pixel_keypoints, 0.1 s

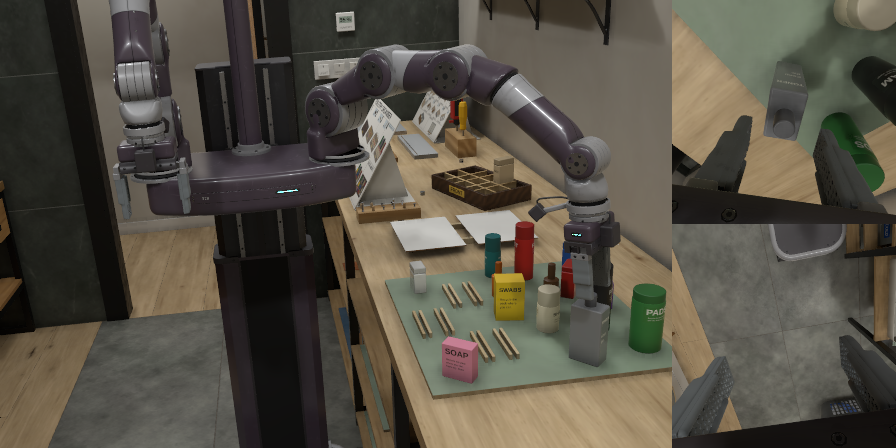R -320 -29 1279, 7 94 34, 99 -10 8, 94. L 443 106 1233, 15 95 26, 68 -30 67, 56. Base. Camera 705, -7 -94 -34

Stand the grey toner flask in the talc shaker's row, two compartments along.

R311377500 L748507507761594507742617507 B500500500
